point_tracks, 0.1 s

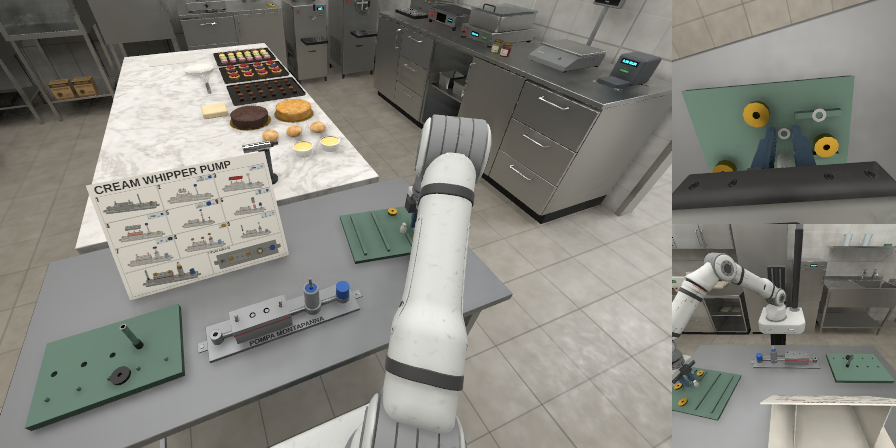R 248 9 1001, 0 73 69, 21 67 -71, 20. Base. Camera 715, 0 -73 -68
0: (422.4, 195.5, 0.918)
1: (412.7, 221.7, 1.015)
2: (417.7, 230.4, 0.987)
base: (0.000, 0.000, 0.000)

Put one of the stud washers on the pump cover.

0: (422.3, 195.5, 0.919)
1: (413.2, 222.7, 1.012)
2: (417.0, 229.4, 0.990)
